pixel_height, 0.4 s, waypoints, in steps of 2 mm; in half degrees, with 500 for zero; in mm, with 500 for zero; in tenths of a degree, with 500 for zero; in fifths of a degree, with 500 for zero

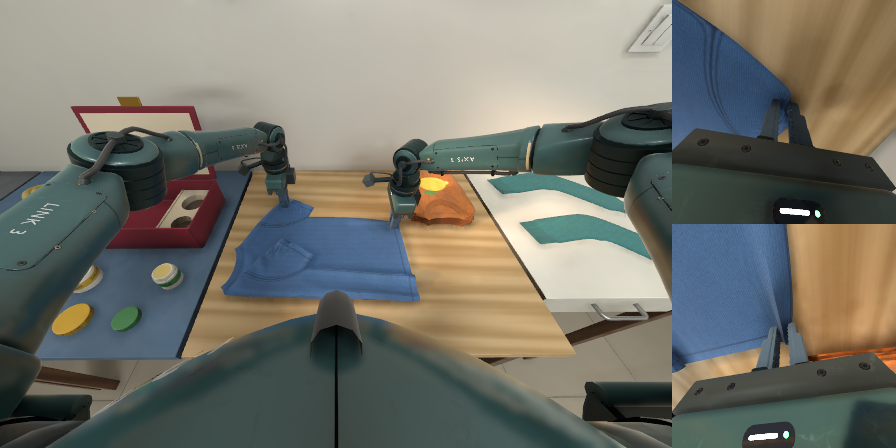R 164 474 424, 1 100 0, 1 0 100, 13. L -157 474 510, 1 100 0, 0 0 100, 13. Base. Head 0 49. Camera 1288, 0 75 66, 100 0 0

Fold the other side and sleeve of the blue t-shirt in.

R393223406500500500493 L284202406498500500493 B500500500
